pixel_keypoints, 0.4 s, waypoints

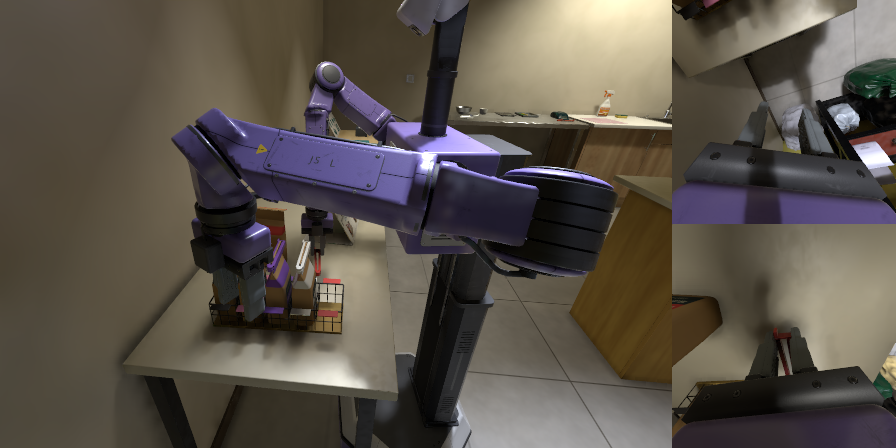R -59 84 996, -2 89 46, 100 -1 6, 21. L -133 107 439, -2 88 47, 81 29 -50, 44. Base. Camera 1440, 2 -88 -47

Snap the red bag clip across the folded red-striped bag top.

R467440419465500412473495432 L394500500 B500500500
